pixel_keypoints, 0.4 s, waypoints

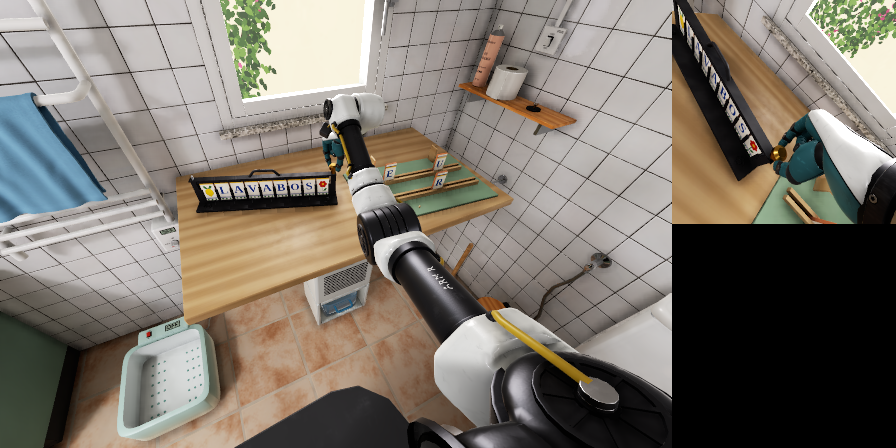R -8 -181 794, -2 69 72, -59 -59 55, 11, tips 12 28 125, 17 63 126, 7 45 69, -10 41 62, -22 41 56. Base. Camera 570, 2 -70 -72

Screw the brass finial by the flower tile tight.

R497354500500415497493406503t504495500i498506500m500500500r500500500l500500500 B500500500
